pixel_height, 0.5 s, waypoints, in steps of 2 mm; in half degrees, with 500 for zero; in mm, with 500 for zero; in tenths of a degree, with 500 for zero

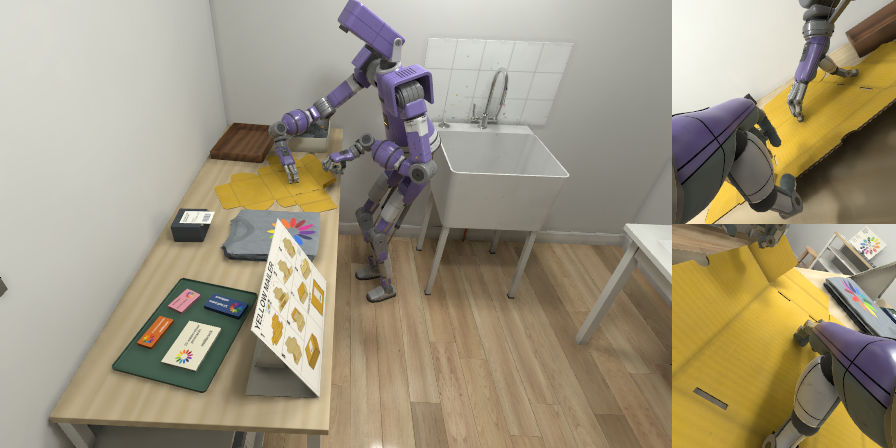R -199 996 1714, -2 100 0, 44 1 -90, 96, tips 15 -36 106, 23 130 106, 11 125 107, -13 130 105. L 1 944 1654, -33 94 -10, 90 35 26, 24, tips 17 -20 107, 17 -74 108, 6 -44 74, -10 -40 66. Base. Camera 1796, 2 60 80, 100 -3 0

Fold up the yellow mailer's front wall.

R289177393507501502500i498500500m490505505 L331174419499501503501t500500500i500500500m500500500r500500500 B500500500
